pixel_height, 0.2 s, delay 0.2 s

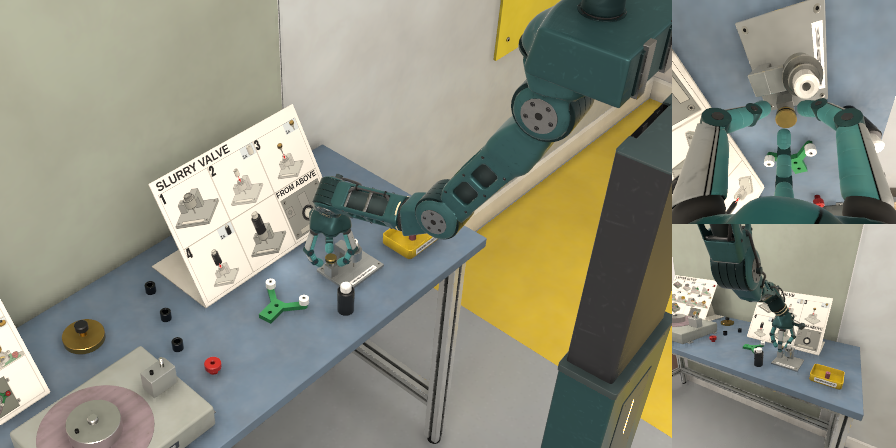R -12 1437 1568, -1 100 0, 5 0 -100, 37, tips 0 -27 152, 23 14 152, -23 13 152. Base. Camera 1497, 0 65 76, 100 0 0

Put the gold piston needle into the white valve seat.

R329255060500500500486t500507500i493497500m507497500 B500500500
